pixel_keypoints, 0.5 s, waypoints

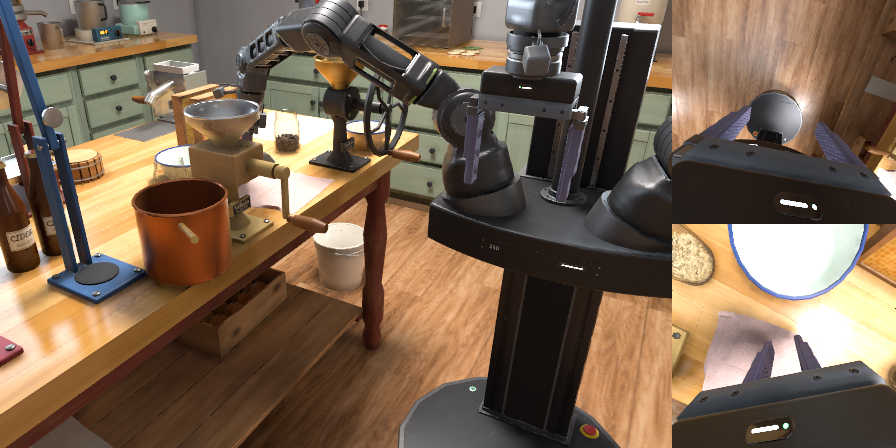R -242 -166 1474, -15 89 44, -17 -46 87, 36. L 239 -57 742, 0 89 45, -86 -22 45, 110. Camera 1427, 0 -89 -45

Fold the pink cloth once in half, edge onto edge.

R426339563422407556420398555 L690301500630422500728450500
